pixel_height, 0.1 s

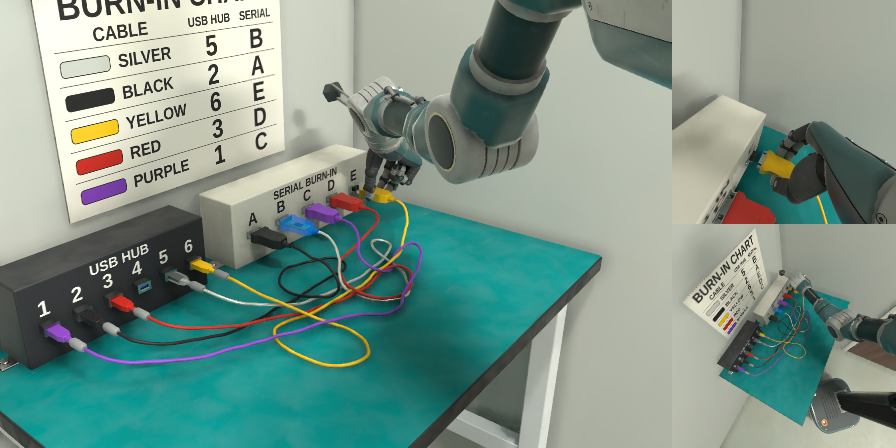R 73 429 1140, -23 95 20, 65 0 76, 25, tips 15 27 124, 24 68 125, 7 66 125, -10 43 56, -22 41 51. Base. Camera 486, 0 40 92, 100 0 0

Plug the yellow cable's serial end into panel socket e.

R373188059499499500485t501514496i499492498m500495498r500500500l501499501 B500500500
